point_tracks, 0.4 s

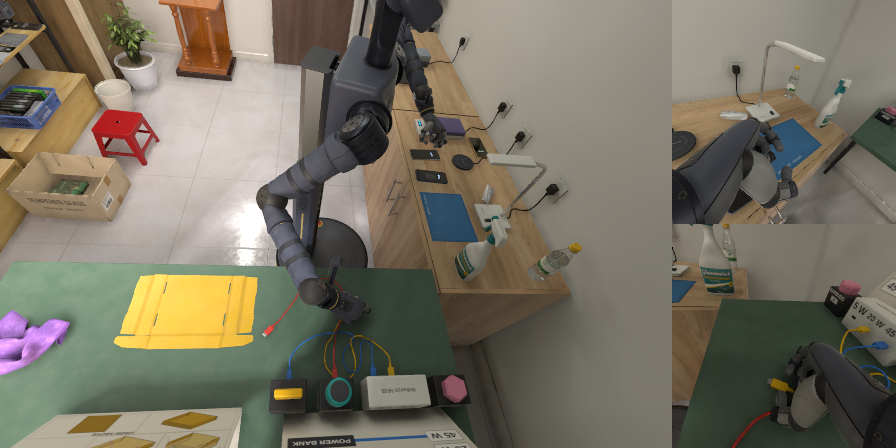R 57 250 959, 10 21 97, 87 45 -19, 14, tips 17 26 106, 17 67 108, 6 43 74, -10 40 66, -21 39 59. L 379 -312 1216, -34 94 7, -93 -35 10, 13, tips 18 -27 106, 17 -67 108, 6 -44 74, -10 -40 66, -21 -39 60. Base. Camera 917, 13 -57 -81
0: (351.0, 303.2, 0.842)
1: (348.3, 298.6, 0.962)
2: (357.7, 303.9, 0.956)
3: (0.017, 0.026, 0.106)
4: (0.017, 0.067, 0.108)
5: (0.006, 0.043, 0.074)
6: (-0.010, 0.040, 0.066)
7: (-0.021, 0.039, 0.059)
10: (439.5, 117.6, 1.207)
11: (424.6, 144.8, 1.218)
12: (432.5, 147.4, 1.214)
13: (0.018, -0.027, 0.106)
14: (0.017, -0.067, 0.108)
15: (0.006, -0.044, 0.074)
16: (-0.010, -0.040, 0.066)
17: (-0.021, -0.039, 0.060)
base: (0.000, 0.000, 0.000)

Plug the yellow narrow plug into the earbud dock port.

0: (349.6, 303.6, 0.853)
1: (347.9, 299.3, 0.973)
2: (356.2, 304.2, 0.967)
3: (0.017, 0.028, 0.106)
4: (0.017, 0.065, 0.107)
6: (-0.010, 0.040, 0.065)
13: (0.017, -0.027, 0.106)
14: (0.017, -0.067, 0.107)
15: (0.006, -0.044, 0.075)
16: (-0.010, -0.041, 0.065)
17: (-0.021, -0.039, 0.059)
